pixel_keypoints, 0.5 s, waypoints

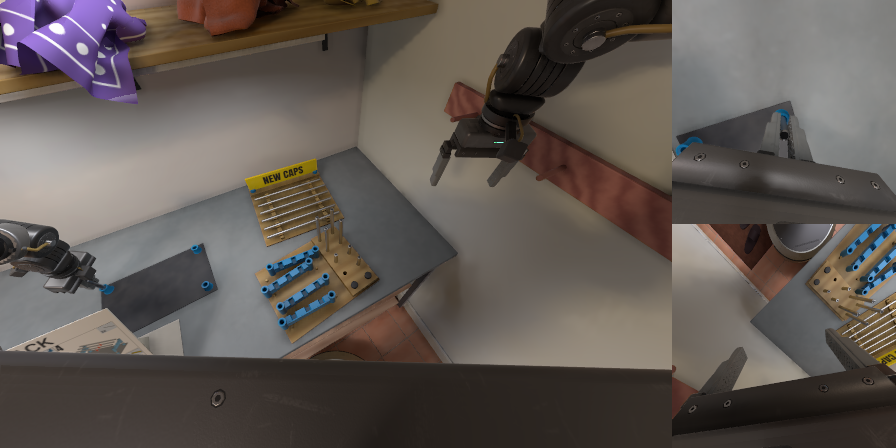R 265 -92 472, 0 57 82, -100 -2 1, 110. L -780 189 728, -26 55 79, -3 -82 57, 11. Base. Head 1 54. Camera 776, 0 -57 -82

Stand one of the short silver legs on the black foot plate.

R659352501 L237569522263586514259594523 B500500500
